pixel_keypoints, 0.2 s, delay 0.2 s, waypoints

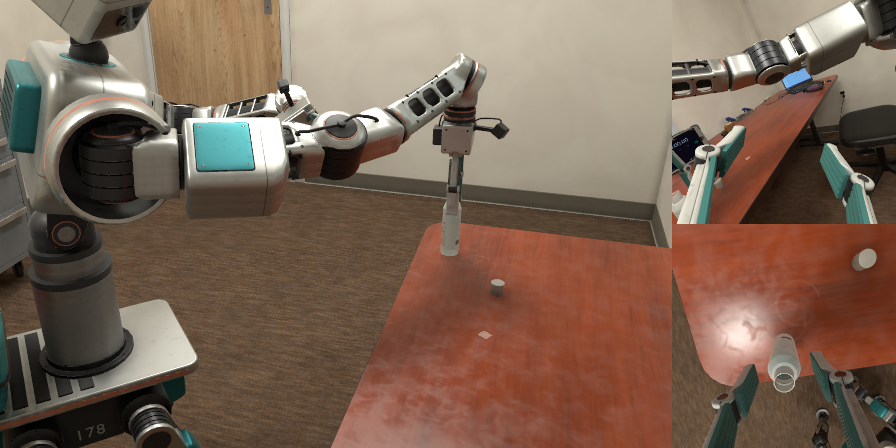R 254 -51 1438, 1 91 42, -25 41 -87, 64. L -61 -177 1469, 20 48 -86, -82 55 12, 90. Camera 700, -1 -90 -43

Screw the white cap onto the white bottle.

R632354460623427463632449459 L468380500469417488509375512
